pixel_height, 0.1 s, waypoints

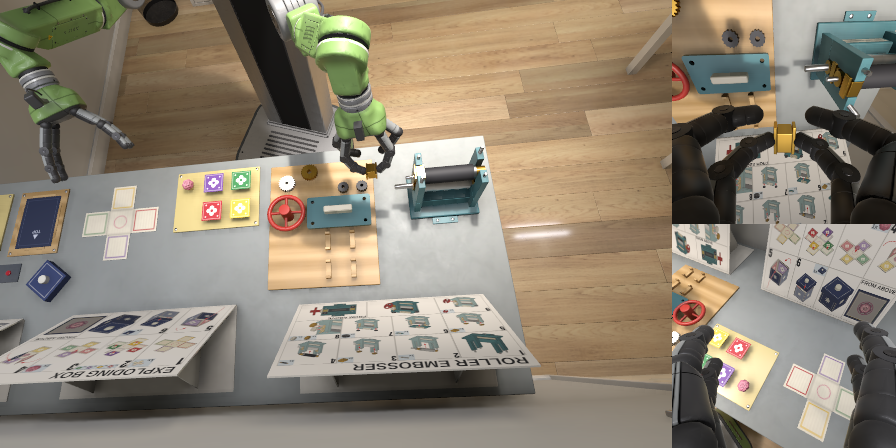R -582 652 398, 36 62 -70, -87 -5 -49, 126, tips 18 -74 147, 18 74 147, -18 74 147, -18 -74 147. L -12 710 388, 13 96 -27, 99 -13 2, 34, tips 19 25 131, 18 -25 131, -18 -16 146, -18 17 146. Base. Camera 918, -11 94 34, 99 12 0

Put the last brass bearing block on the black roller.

R091158266r500500500 L416155219502500500501t500500499i500500500m500517493r500482493 B500500500
